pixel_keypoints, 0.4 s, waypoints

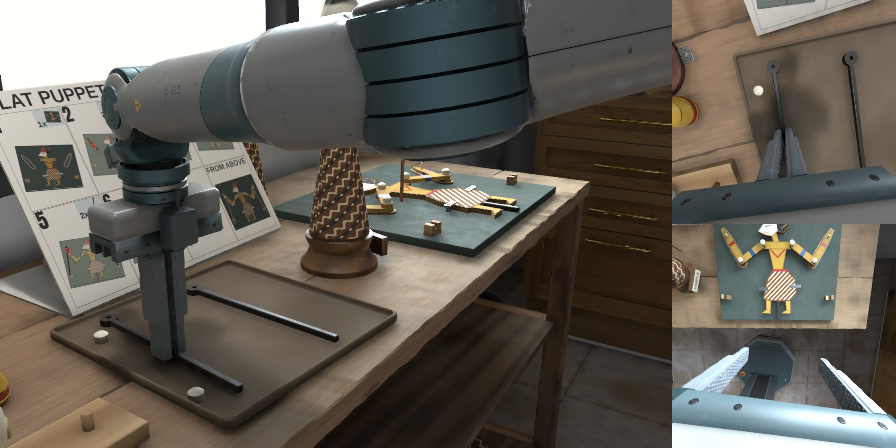R 398 -273 1101, 0 95 31, 66 -23 72, 128. L -182 130 722, -1 95 31, 65 -23 73, 7. Base. Camera 365, 0 -95 -31

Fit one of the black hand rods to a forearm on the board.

R746142500 L329455478346612476330621484 B500500500
